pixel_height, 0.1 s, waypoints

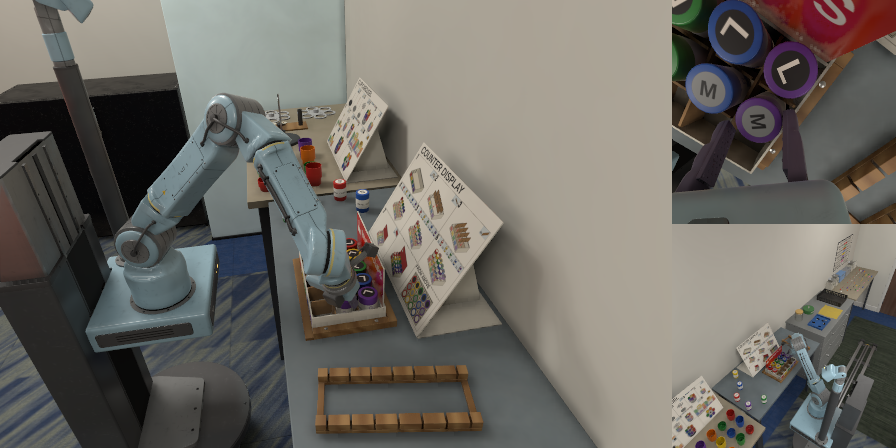R 9 626 707, 24 91 33, 82 -1 -57, 53. Base. Camera 694, -2 52 85, 100 4 0

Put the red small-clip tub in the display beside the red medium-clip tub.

R349279112501500499500 B500500500
